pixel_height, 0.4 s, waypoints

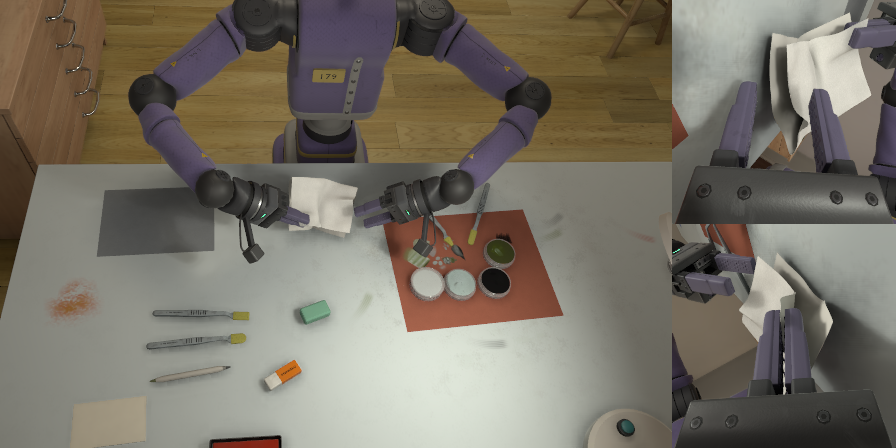R 19 901 601, 84 54 7, -54 84 -4, 2. L 141 913 623, -85 51 -7, -51 -86 -4, 36. Camera 958, 8 83 55, 100 -9 0

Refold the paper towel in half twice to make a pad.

R299216068501500488498 L365216045
